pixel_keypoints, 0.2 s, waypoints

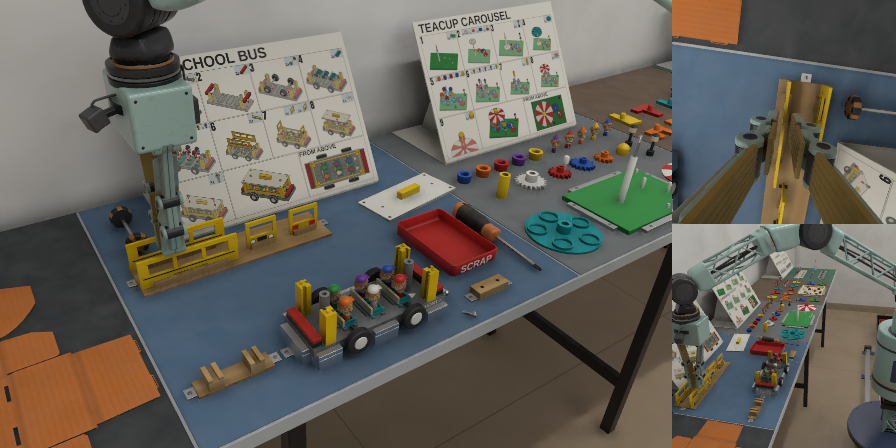R -245 16 883, -2 84 54, -53 -46 71, 16. Base. Camera 579, 2 -84 -54

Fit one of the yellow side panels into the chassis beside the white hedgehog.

R324418508339535507331517507 B500500500
